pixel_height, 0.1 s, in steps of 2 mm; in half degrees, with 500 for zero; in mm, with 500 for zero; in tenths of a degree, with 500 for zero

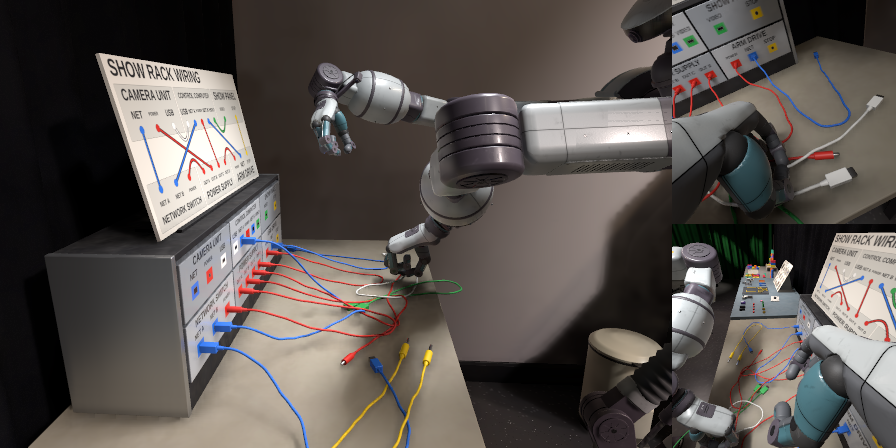R 17 142 1203, 39 89 -24, -50 -1 -87, 21, tips 24 29 134, 25 87 135, 9 54 93. L 178 459 1147, 2 98 21, 99 0 -13, 0, tips 24 -48 134, 29 -64 135, 9 -56 79. Base. Camera 1275, 0 26 97, 100 1 0

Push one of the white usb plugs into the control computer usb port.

R342154567500500500501t500500500i500501500m500500500 L404278405500500500501t502486492i501513491m500500500
